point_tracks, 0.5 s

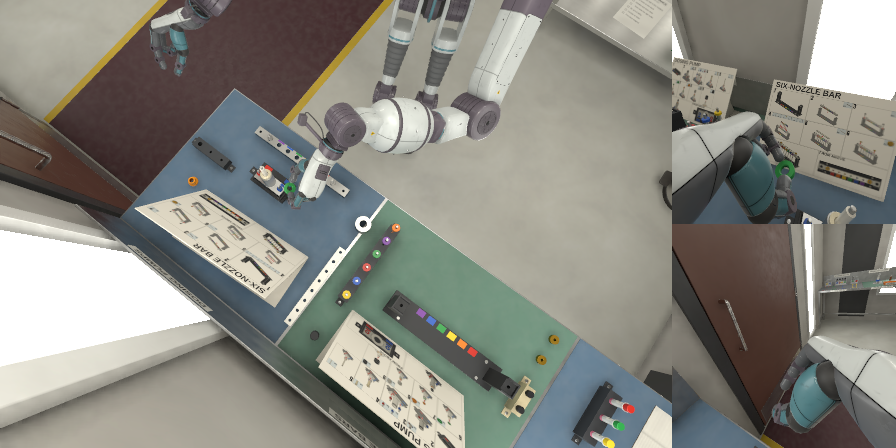R -475 -454 1018, -26 71 65, -91 -41 9, 13, tips 22 35 153, 23 81 155, 9 54 92. L -127 -100 1008, -58 14 80, 2 -98 18, 13, tips 24 -34 133, 26 -80 136, 9 -56 79. Base. Camera 2014, -1 -18 -98
0: (167.6, 19.2, 0.940)
1: (174.5, 66.9, 1.017)
2: (164.6, 62.6, 1.020)
3: (0.022, 0.035, 0.153)
4: (0.023, 0.081, 0.155)
5: (0.009, 0.054, 0.092)
10: (312.7, 177.8, 0.912)
11: (290.5, 182.3, 1.011)
12: (290.0, 193.5, 1.005)
13: (0.024, -0.034, 0.133)
14: (0.026, -0.080, 0.136)
15: (0.009, -0.056, 0.079)
base: (0.000, 0.000, 0.000)

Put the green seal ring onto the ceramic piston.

0: (167.6, 19.2, 0.940)
1: (174.6, 66.8, 1.017)
2: (164.6, 62.6, 1.020)
4: (0.023, 0.081, 0.154)
5: (0.009, 0.055, 0.092)
10: (289.5, 164.6, 0.919)
11: (269.9, 170.6, 1.017)
12: (269.0, 177.3, 1.014)
13: (0.025, -0.038, 0.132)
14: (0.027, -0.073, 0.133)
15: (0.009, -0.055, 0.079)
